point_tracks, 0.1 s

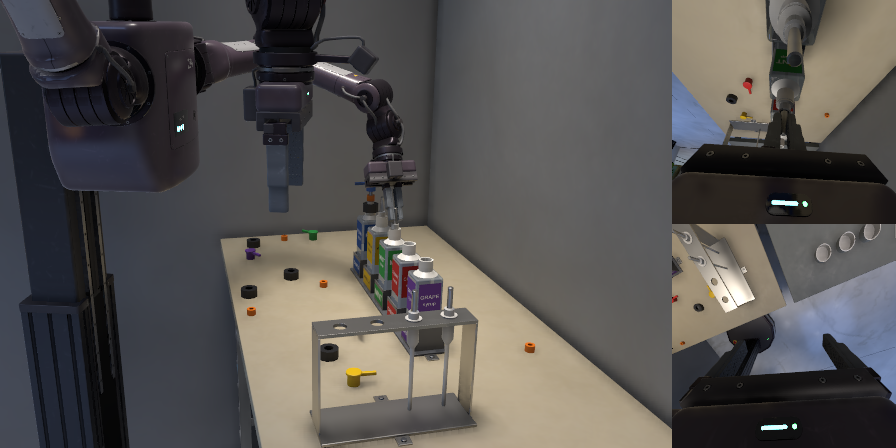R -56 -42 762, -1 96 30, -8 29 -95, 110. L 132 -19 1475, 10 97 -21, 97 -6 21, 8. Base. Camera 634, 1 -96 -29
0: (284.7, 79.6, 0.726)
1: (294.1, 173.4, 0.824)
2: (277.1, 201.0, 0.700)
10: (388.0, 163.1, 1.501)
11: (400.5, 214.1, 1.478)
12: (388.6, 214.8, 1.472)
base: (0.000, 0.000, 0.000)

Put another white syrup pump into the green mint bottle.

0: (285.2, 79.7, 0.726)
1: (294.4, 173.5, 0.824)
2: (277.4, 201.1, 0.700)
10: (388.0, 163.4, 1.501)
11: (404.3, 214.2, 1.480)
12: (384.7, 215.4, 1.470)
